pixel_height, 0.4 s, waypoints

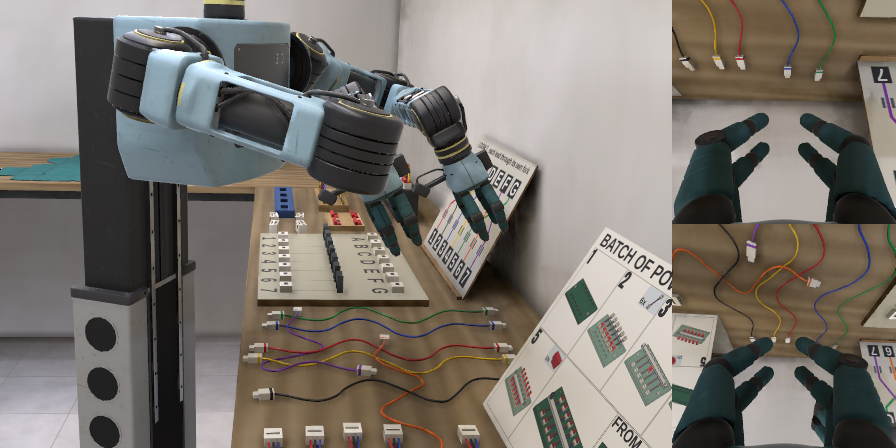R 112 309 1187, 43 90 7, -16 0 99, 23, tips 19 -19 131, 19 20 131, -19 20 131, -19 -20 131. L 275 316 1323, 48 88 4, -9 0 100, 31, tips 19 24 131, 19 -24 131, -19 -24 131, -19 24 131. Base. Camera 509, 1 24 97, 100 -3 0

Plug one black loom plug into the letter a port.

R390246190499500514501t500500500i500500500m500500500r500500500 L488224194500500500493t500496500i500504500m500505500r500496500 B500500500
